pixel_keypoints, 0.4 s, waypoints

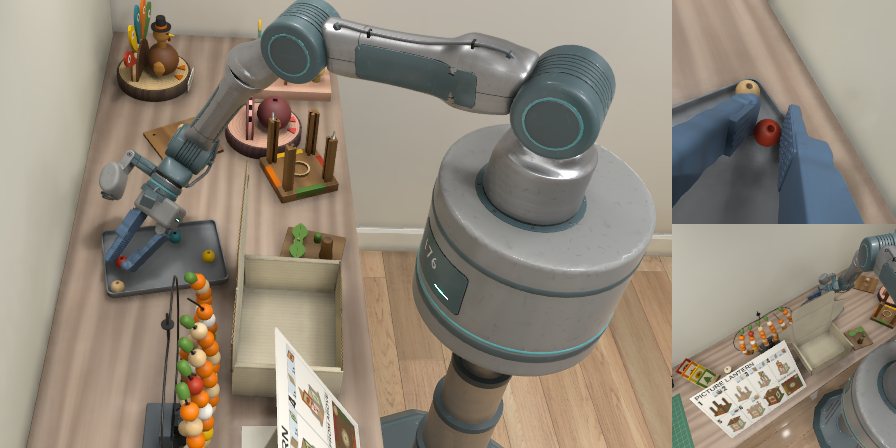R -412 63 1563, -57 82 -5, -80 -54 25, 23. Base. Camera 1218, 10 -71 -70

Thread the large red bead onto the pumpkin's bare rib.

R312432450286525451277518447 B500500500
